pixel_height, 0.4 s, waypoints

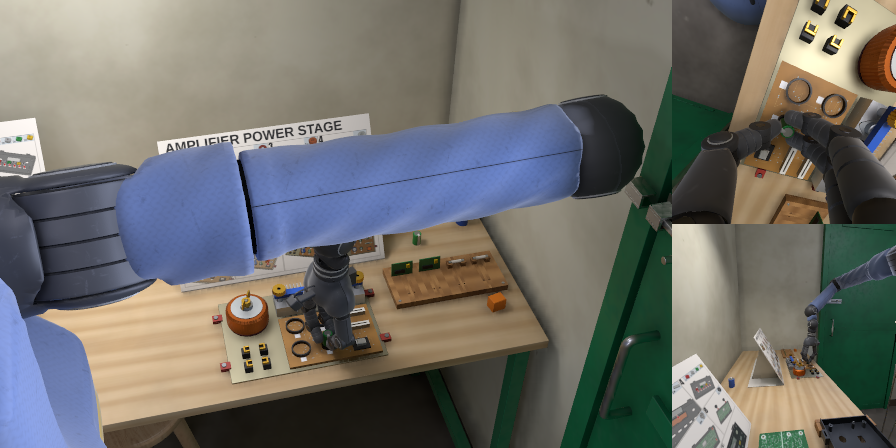R -20 1138 1015, -3 100 7, -53 -8 84, 3, tips 0 -15 176, 15 9 177, -15 13 177. Base. Camera 1180, 0 65 76, 100 1 0

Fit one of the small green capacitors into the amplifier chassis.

R328337034500500500497t500514494i500492497m500486495 B500500500
